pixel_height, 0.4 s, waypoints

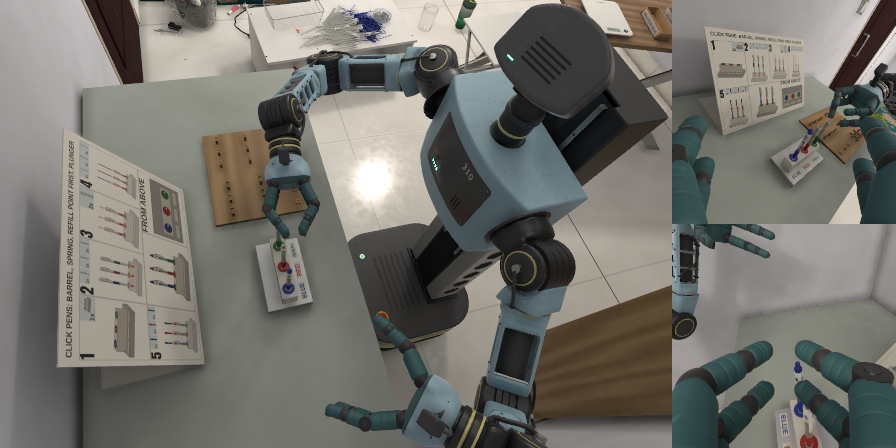R 3 648 319, 16 28 -94, -99 10 -14, 16, tips 18 -16 131, 19 16 131, -19 16 132, -19 -16 131. L 107 568 72, -79 30 54, 45 -32 83, 112, tips 19 66 131, 19 -66 131, -19 -66 131, -19 66 131. Base. Camera 875, 11 88 45, 99 -12 0

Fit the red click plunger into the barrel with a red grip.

R281179200547543472501t500500500i500500500m500499500r500499500 L361366307500500500500 B500500500
